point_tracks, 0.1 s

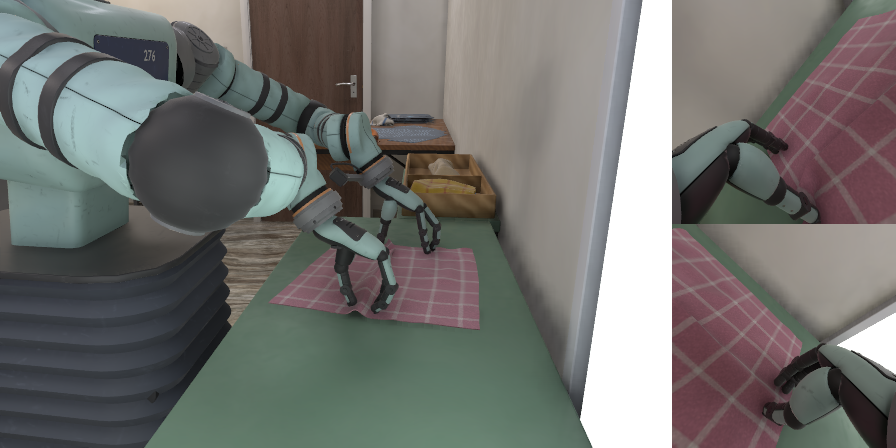R 37 97 654, 4 96 28, 93 7 -36, 21, tips 13 23 104, 18 56 106, 3 57 105. L 115 34 857, 2 96 29, -96 -7 27, 72, tips 12 3 105, 17 -78 107, 4 -84 105. Base. Camera 297, -1 -96 -29
0: (361.2, 208.4, 0.621)
1: (348.5, 296.6, 0.662)
2: (378.9, 300.5, 0.647)
3: (0.013, 0.023, 0.104)
4: (0.018, 0.056, 0.106)
5: (0.003, 0.057, 0.105)
10: (405.3, 172.9, 0.822)
11: (376.8, 241.0, 0.870)
12: (431.0, 245.2, 0.845)
13: (0.012, 0.003, 0.105)
14: (0.017, -0.078, 0.107)
15: (0.004, -0.084, 0.105)
base: (0.000, 0.000, 0.000)

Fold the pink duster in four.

0: (356.1, 209.1, 0.623)
1: (347.5, 298.1, 0.663)
2: (379.9, 300.5, 0.647)
3: (0.012, 0.020, 0.105)
10: (405.3, 170.0, 0.821)
11: (376.0, 238.3, 0.869)
12: (432.2, 242.4, 0.843)
13: (0.013, 0.004, 0.105)
14: (0.017, -0.082, 0.106)
15: (0.003, -0.085, 0.106)
